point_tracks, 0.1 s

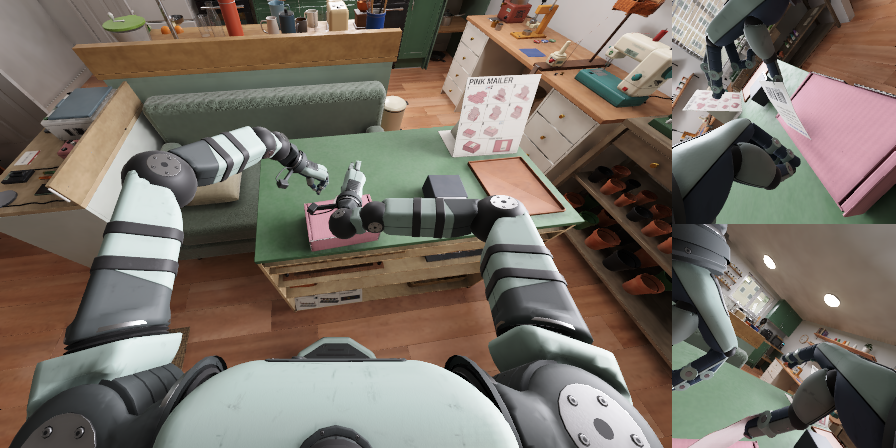R 39 -126 664, 2 -18 98, 31 -93 -17, 81, tips 15 -7 103, 20 88 105, 6 90 105, -9 34 55. L -55 -107 724, 0 54 84, -99 13 -9, 0, tips 7 -36 102, 18 -37 104, 2 -43 106, -11 -42 102. Base. Head 0 57. Camera 1540, 0 -54 -84
0: (350.2, 179.9, 0.546)
1: (342.8, 196.5, 0.672)
2: (353.7, 163.7, 0.655)
3: (0.015, -0.007, 0.103)
4: (0.020, 0.088, 0.105)
5: (0.006, 0.090, 0.105)
6: (-0.009, 0.034, 0.055)
10: (315.1, 161.4, 0.623)
11: (314.8, 190.4, 0.723)
12: (320.9, 189.7, 0.725)
13: (0.007, -0.036, 0.102)
14: (0.018, -0.037, 0.104)
15: (0.002, -0.043, 0.106)
16: (-0.011, -0.042, 0.102)
base: (0.000, 0.000, 0.000)
head: (-0.002, 0.999)

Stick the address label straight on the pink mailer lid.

0: (349.1, 179.6, 0.546)
1: (342.5, 196.3, 0.673)
2: (354.2, 163.7, 0.655)
3: (0.016, -0.007, 0.103)
4: (0.020, 0.089, 0.105)
5: (0.005, 0.090, 0.105)
6: (-0.008, 0.034, 0.055)
10: (315.1, 161.3, 0.623)
11: (314.8, 190.4, 0.723)
12: (320.9, 189.6, 0.725)
13: (0.008, -0.037, 0.102)
14: (0.018, -0.039, 0.104)
15: (0.002, -0.040, 0.104)
16: (-0.010, -0.042, 0.102)
